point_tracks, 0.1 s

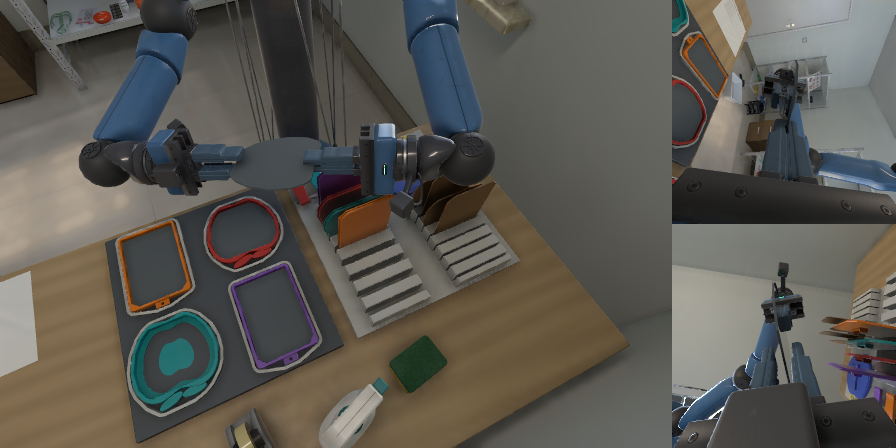R -154 -96 556, 99 1 -13, 8 74 66, 20. L -35 -95 540, -99 -1 13, -8 -74 -66, 2. Base. Camera 741, 0 -49 -87
0: (164.4, 162.2, 0.572)
1: (232.7, 150.0, 0.543)
2: (239.5, 171.8, 0.569)
10: (392.3, 159.0, 0.524)
11: (310.9, 153.9, 0.533)
12: (312.6, 166.1, 0.547)
base: (0.000, 0.000, 0.000)

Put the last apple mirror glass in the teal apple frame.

0: (164.5, 162.5, 0.572)
1: (234.6, 155.8, 0.550)
2: (238.0, 166.8, 0.563)
10: (392.3, 158.9, 0.524)
11: (310.9, 154.1, 0.533)
12: (312.5, 165.5, 0.546)
